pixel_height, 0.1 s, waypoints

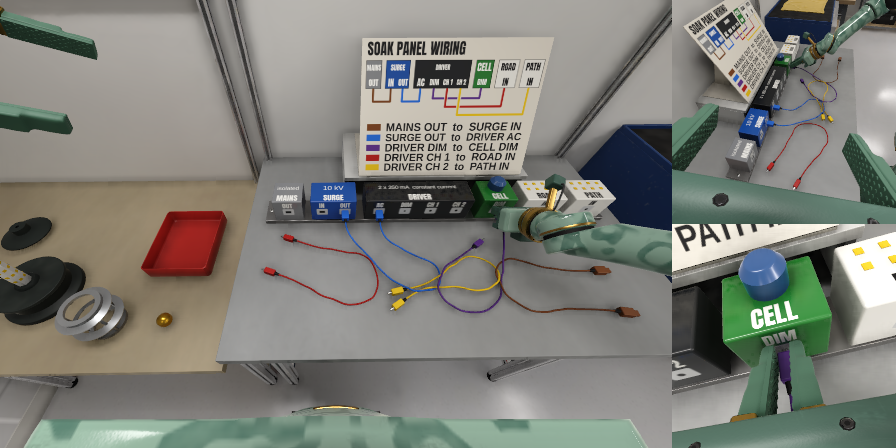R 408 504 436, 3 62 79, 100 -1 -3, 12. L -287 132 299, 89 39 23, 16 22 -96, 110. Base. Head 0 52. Camera 565, 0 79 62, 100 0 0

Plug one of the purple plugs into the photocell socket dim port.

R498207061502500500489 L069080432500500500500 B500500500 E502497
